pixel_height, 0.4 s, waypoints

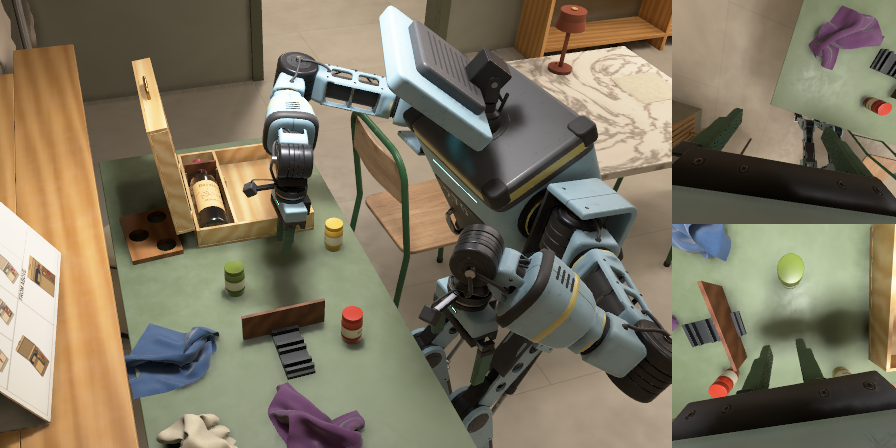R -78 1041 1242, -11 99 -5, -33 1 95, 33. L 230 908 816, 0 100 0, -43 0 90, 110. Base. Camera 1192, 2 62 78, 100 -3 0

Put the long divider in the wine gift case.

R297277126501499496500 L456350284 B500500500
